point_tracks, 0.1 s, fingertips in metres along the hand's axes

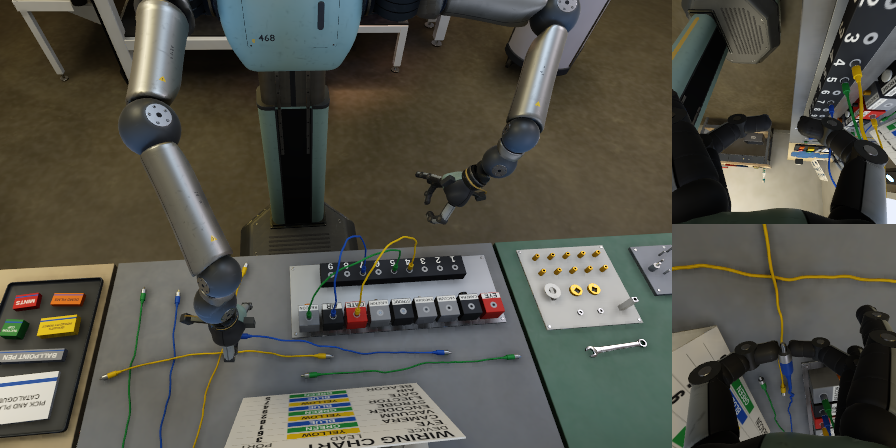R -234 266 954, -5 52 85, -1 -85 52, 6, tips 0 -13 127, 23 78 145, 0 11 129, -23 78 145. L 244 -40 1106, -57 45 69, 1 84 -54, 24, tips 0 22 129, 23 -102 130, 0 -20 130, -23 -103 129. Base. Camera 1049, 5 -56 -83
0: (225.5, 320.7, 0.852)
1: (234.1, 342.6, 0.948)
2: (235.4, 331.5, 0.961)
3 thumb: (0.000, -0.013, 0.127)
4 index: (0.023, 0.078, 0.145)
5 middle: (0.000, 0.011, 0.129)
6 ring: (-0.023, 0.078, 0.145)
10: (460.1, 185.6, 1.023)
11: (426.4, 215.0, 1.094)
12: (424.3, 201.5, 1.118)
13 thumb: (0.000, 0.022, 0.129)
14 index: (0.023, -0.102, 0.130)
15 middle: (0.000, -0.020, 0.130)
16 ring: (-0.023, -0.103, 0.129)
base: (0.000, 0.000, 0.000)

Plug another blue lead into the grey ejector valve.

0: (202.2, 318.9, 0.839)
1: (215.5, 340.4, 0.936)
2: (217.0, 331.7, 0.946)
3 thumb: (0.000, 0.001, 0.118)
5 middle: (0.000, -0.013, 0.112)
10: (460.3, 185.6, 1.024)
11: (426.6, 215.0, 1.094)
12: (424.4, 201.6, 1.118)
14 index: (0.023, -0.103, 0.129)
15 middle: (0.000, -0.020, 0.131)
